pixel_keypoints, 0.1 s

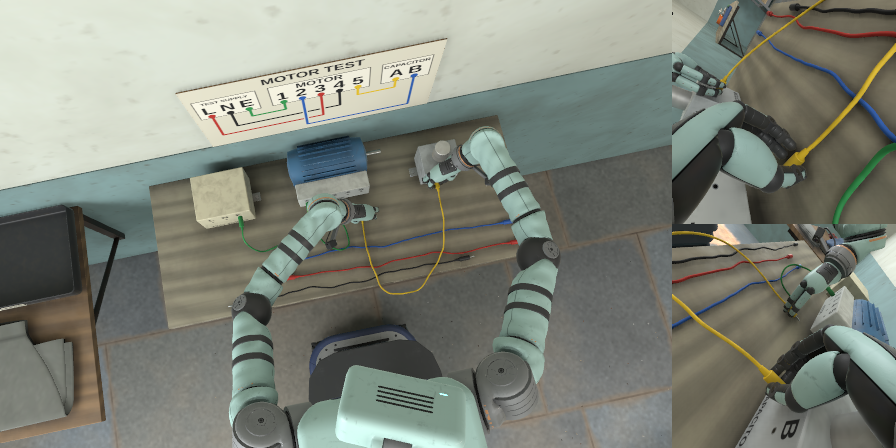R 268 -108 1467, 4 24 97, -97 25 -2, 6, tips 13 32 103, 18 51 105, 3 51 105. L 73 -19 1506, 2 8 100, -98 18 0, 18, tips 12 -24 104, 18 -54 105, 3 -55 105. Base. Camera 1485, -3 -21 -98

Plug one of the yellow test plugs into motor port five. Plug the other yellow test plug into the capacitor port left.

R607414500603436500596439500t499513495i499491496m500495498 L526475502520489501530486501t500500500i500500500m500500500 B500500500
